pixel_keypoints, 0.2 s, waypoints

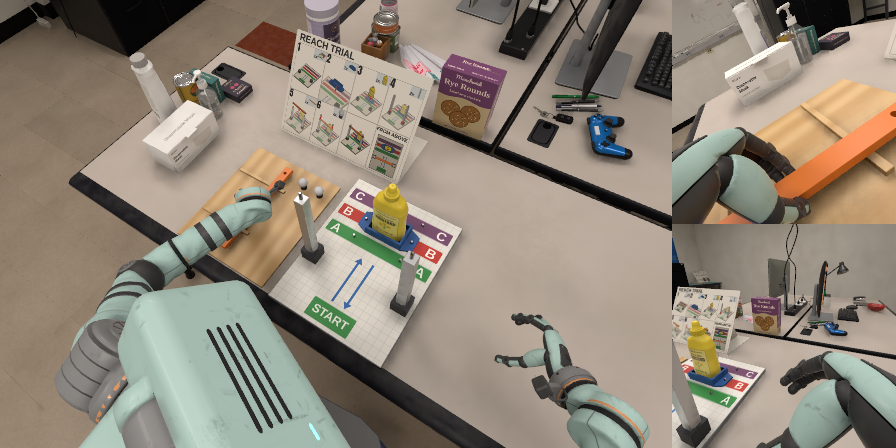R 302 199 729, -54 6 84, 55 -73 41, 68, tips 13 -1 104, 18 79 105, 4 80 106. L -219 -51 1161, 23 26 94, 83 45 -33, 21, tips 13 -21 105, 18 -55 106, 4 -55 106. Base. Camera 975, -6 -52 -85

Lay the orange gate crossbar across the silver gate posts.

R743689501661704499681636502t500499499m499499500 L401449500424474502416468497t501485496i500508497m500503498 B500499500
